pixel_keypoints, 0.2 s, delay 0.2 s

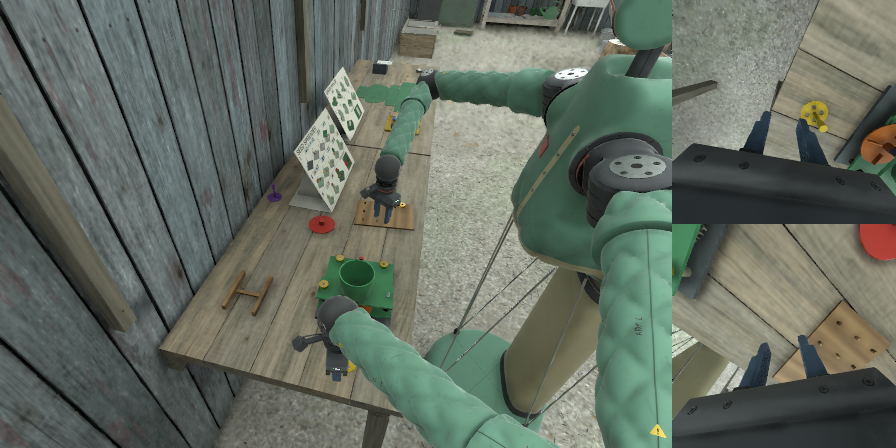R 168 -26 1310, -1 76 65, -66 -50 56, 39. L 3 344 857, -2 75 66, 6 -66 75, 36. Base. Camera 944, 2 -75 -66

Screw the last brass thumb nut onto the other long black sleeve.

R560433561563475564549468552 L501673500 B500500500
